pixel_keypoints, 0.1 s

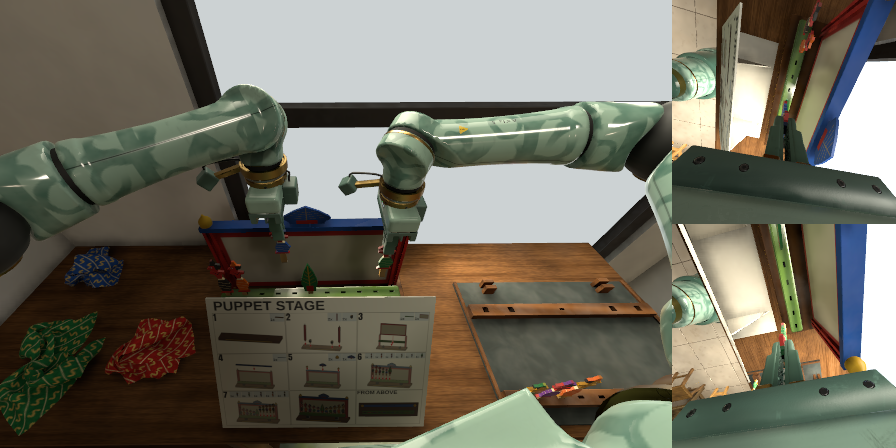R 102 43 506, 0 72 69, -3 -69 72, 4. L -108 15 487, 0 72 69, -3 -69 72, 4. Base. Camera 689, 0 -72 -69

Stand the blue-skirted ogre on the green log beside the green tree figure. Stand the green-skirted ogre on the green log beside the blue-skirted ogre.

R561459499551536504550526495 L430434509443507503441518512 B500500500
